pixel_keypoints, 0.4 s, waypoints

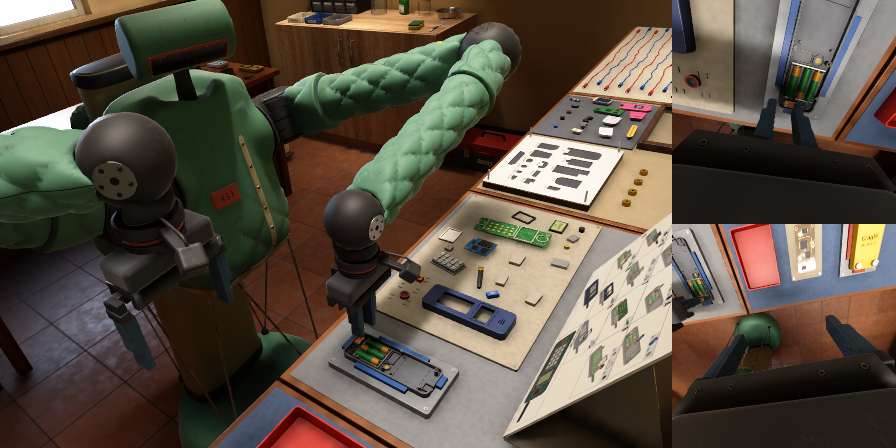R -172 114 593, 11 83 55, -57 50 -65, 110. L 46 166 860, 10 83 55, -61 49 -63, 22. Camera 659, -11 -83 -54

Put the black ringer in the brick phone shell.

R321518501 L595499557591592554599574550
